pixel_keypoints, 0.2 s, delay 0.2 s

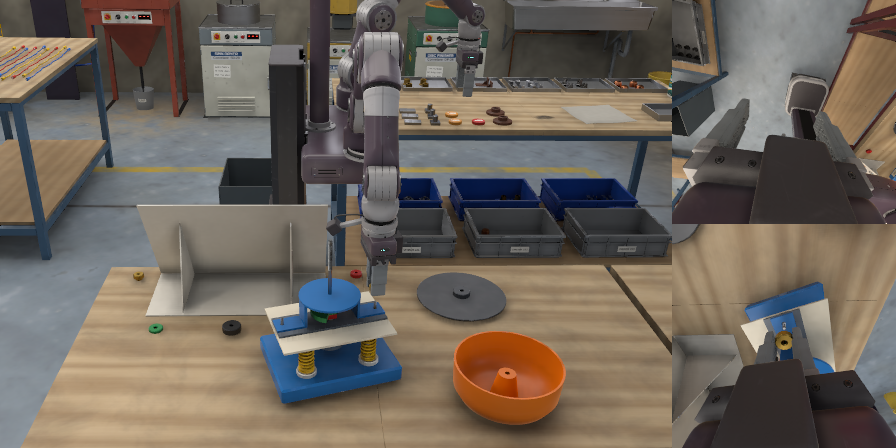R 81 123 1396, -2 89 45, 19 45 -87, 24. L 400 -425 2161, -2 89 45, 4 45 -89, 94. Base. Camera 914, 2 -89 -45

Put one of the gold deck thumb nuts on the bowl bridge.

R541514502538588494540596510 L630239500 B500500500
